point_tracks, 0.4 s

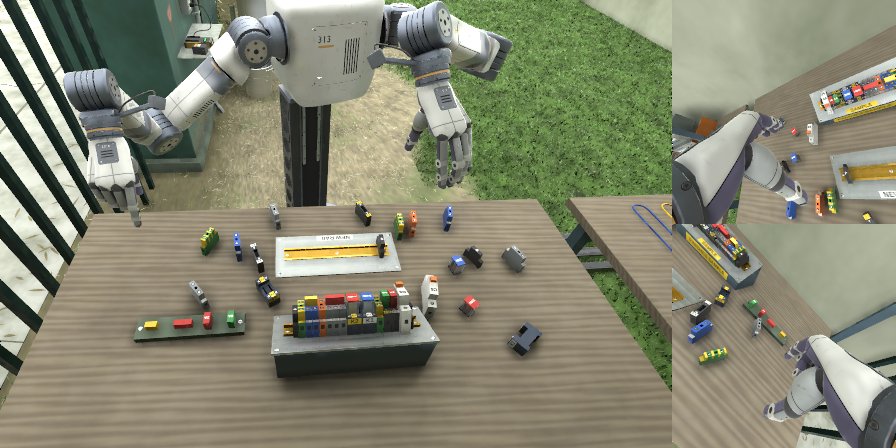R -404 -39 753, -5 69 73, 32 70 -64, 55, tips 15 -1 125, 15 94 126, 6 44 74, -10 41 66, -21 39 60. L 169 -114 690, -5 68 73, -43 -67 60, 96, tips 15 12 123, 21 -106 124, 4 -106 125, -13 -107 122, -28 -104 102. Base. Camera 693, 5 -69 -72
0: (113.8, 155.4, 0.666)
1: (136.9, 191.8, 0.777)
2: (135.9, 216.3, 0.729)
3: (0.015, -0.001, 0.125)
4: (0.015, 0.094, 0.126)
5: (0.006, 0.044, 0.074)
6: (-0.010, 0.041, 0.066)
7: (-0.021, 0.039, 0.060)
10: (442.6, 102.4, 0.603)
11: (408.6, 144.7, 0.725)
12: (444.5, 180.4, 0.655)
13: (0.015, 0.012, 0.123)
14: (0.021, -0.106, 0.124)
15: (0.004, -0.106, 0.125)
16: (-0.013, -0.107, 0.122)
17: (-0.028, -0.104, 0.102)
base: (0.000, 0.000, 0.000)

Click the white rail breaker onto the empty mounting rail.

0: (113.9, 155.7, 0.666)
1: (136.8, 191.9, 0.777)
2: (135.8, 216.6, 0.729)
10: (442.6, 102.4, 0.603)
11: (408.5, 144.9, 0.725)
12: (444.4, 180.5, 0.655)
base: (0.013, 0.038, -0.207)
